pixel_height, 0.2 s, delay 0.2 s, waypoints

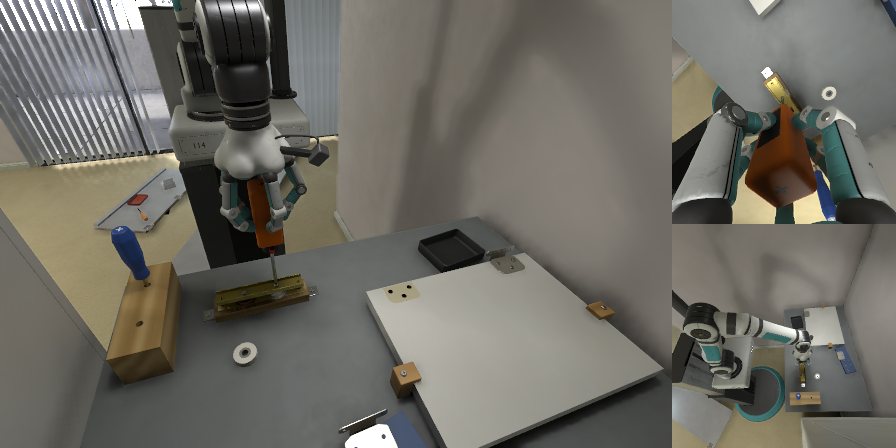R -110 290 412, 2 100 -1, -95 1 -31, 38, tips 0 -29 145, 25 -8 144, 14 22 144, -14 23 144, -26 -7 144. Camera 493, 1 59 81, 100 -1 0

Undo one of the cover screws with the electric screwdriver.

R264219196500500500485t500532480i462512470m477467470r522467470l539511470
